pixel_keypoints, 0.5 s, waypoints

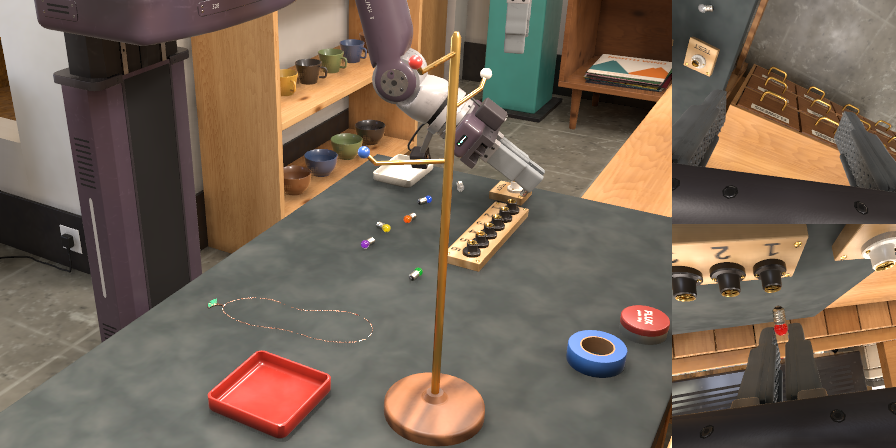R 263 -64 1136, 79 61 4, 30 -43 85, 10. L 274 -284 1272, 0 90 44, 26 -43 87, 94. Camera 526, -1 -89 -45

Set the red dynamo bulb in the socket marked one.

R623363508692448509692439507 L685117500681207500675233500
